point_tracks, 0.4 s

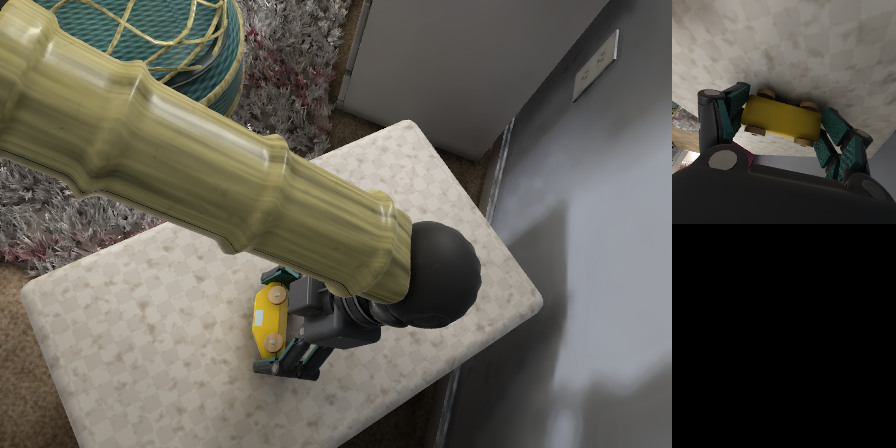R -65 116 579, -61 32 72, -2 91 -42, 89. Camera 1054, 17 -41 -90
0: (343.1, 300.9, 0.493)
1: (281.9, 277.5, 0.602)
2: (275.4, 370.7, 0.557)

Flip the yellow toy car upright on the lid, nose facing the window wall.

0: (342.6, 301.3, 0.494)
1: (282.3, 269.0, 0.609)
2: (274.4, 381.4, 0.553)
